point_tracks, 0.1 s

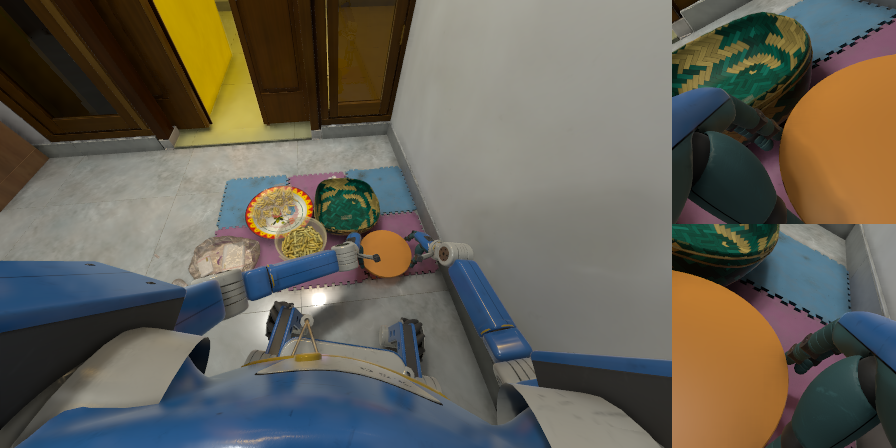R 279 104 854, -26 54 80, 4 -82 56, 96, tips 13 -9 124, 20 102 125, 4 103 125. L 94 107 852, 32 52 79, 7 82 -57, 96, tips 13 9 124, 20 -103 125, 4 -103 125. Base. Camera 834, 0 -56 -83
0: (426.7, 234.6, 0.757)
1: (410.6, 264.4, 0.821)
2: (406.2, 237.2, 0.886)
3: (0.013, -0.009, 0.124)
4: (0.020, 0.102, 0.125)
5: (0.004, 0.103, 0.125)
10: (351.5, 236.0, 0.757)
11: (361.9, 265.1, 0.819)
12: (357.8, 237.9, 0.885)
13: (0.013, 0.009, 0.124)
14: (0.020, -0.103, 0.125)
15: (0.004, -0.103, 0.125)
base: (0.000, 0.000, 0.000)

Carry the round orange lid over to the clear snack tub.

0: (427.2, 233.5, 0.751)
1: (410.6, 263.6, 0.814)
2: (406.2, 236.2, 0.880)
3: (0.015, -0.009, 0.124)
4: (0.021, 0.103, 0.125)
10: (351.6, 234.9, 0.750)
11: (362.4, 264.3, 0.812)
12: (358.3, 236.9, 0.878)
13: (0.015, 0.009, 0.124)
14: (0.021, -0.102, 0.126)
